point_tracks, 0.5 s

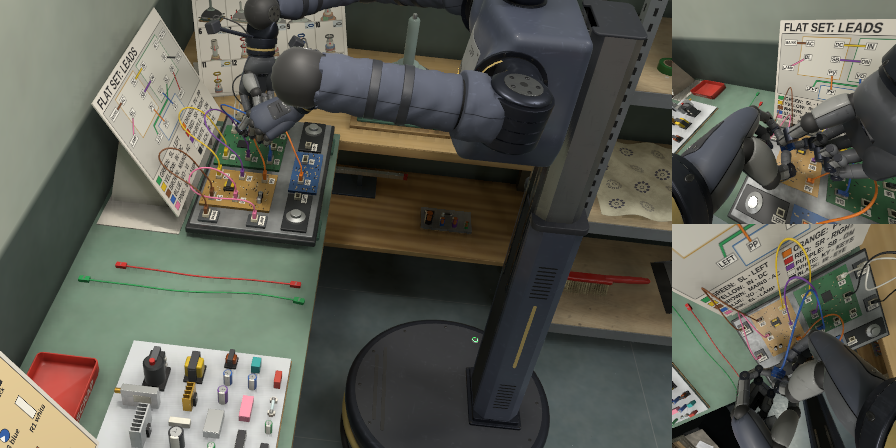R -167 -213 1627, 16 96 -22, -33 26 91, 11, tips 15 28 125, 15 65 125, 7 44 74, -10 40 66, -21 39 60. L -164 -191 1629, -30 35 89, 85 -33 42, 9, tips 18 -30 107, 18 -63 108, 7 -45 63, -10 -43 56, -22 -42 51. Base. Camera 1899, 7 -75 -65
0: (247.1, 67.5, 1.654)
1: (256.8, 117.5, 1.613)
2: (253.1, 123.3, 1.642)
3: (0.015, 0.028, 0.125)
4: (0.015, 0.065, 0.125)
5: (0.007, 0.044, 0.074)
6: (-0.010, 0.040, 0.066)
7: (-0.021, 0.039, 0.060)
10: (269.3, 103.2, 1.523)
11: (262.5, 129.5, 1.635)
12: (250.1, 133.4, 1.623)
13: (0.018, -0.030, 0.107)
14: (0.018, -0.063, 0.108)
15: (0.007, -0.045, 0.063)
16: (-0.010, -0.043, 0.056)
17: (-0.022, -0.042, 0.051)
base: (0.000, 0.000, 0.000)

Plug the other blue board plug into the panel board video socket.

0: (245.8, 71.4, 1.665)
1: (255.7, 119.5, 1.620)
2: (253.7, 124.0, 1.638)
3: (0.015, 0.037, 0.125)
4: (0.016, 0.056, 0.126)
5: (0.006, 0.044, 0.074)
7: (-0.021, 0.039, 0.059)
10: (269.3, 103.3, 1.523)
11: (260.5, 130.2, 1.633)
12: (252.0, 132.8, 1.625)
13: (0.017, -0.034, 0.104)
14: (0.019, -0.056, 0.104)
15: (0.007, -0.044, 0.063)
16: (-0.010, -0.043, 0.055)
17: (-0.021, -0.041, 0.052)
